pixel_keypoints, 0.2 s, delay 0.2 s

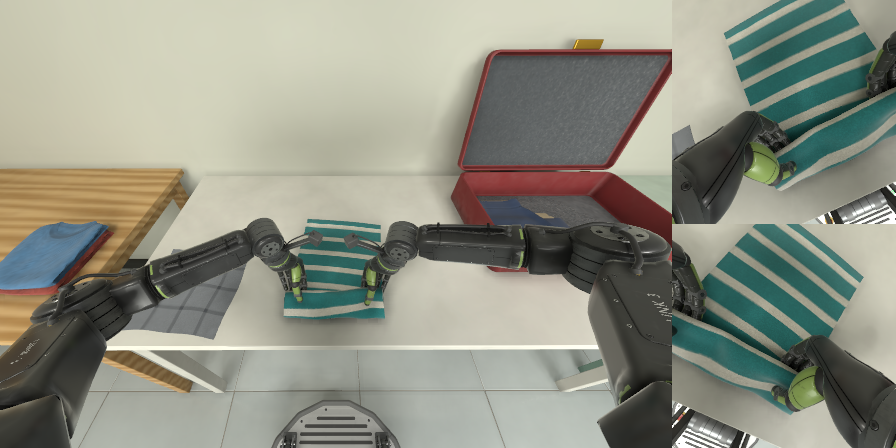R 82 192 634, -20 95 23, 0 -24 97, 24, tips 15 27 124, 21 66 125, 4 66 126, -12 67 121, -28 69 109. L -94 185 639, 19 95 24, -1 25 -97, 22, tips 15 -28 125, 21 -66 126, 4 -66 126, -12 -66 122, -28 -68 109. Base. Head 0 46. Camera 625, 0 -69 -72

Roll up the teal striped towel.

R541544475530611505527590516t500494500i500505500m500505500r500506500l500506500 L453541475463606505466586515t500506500i500494500m500494500r500494500l501494500 E500499
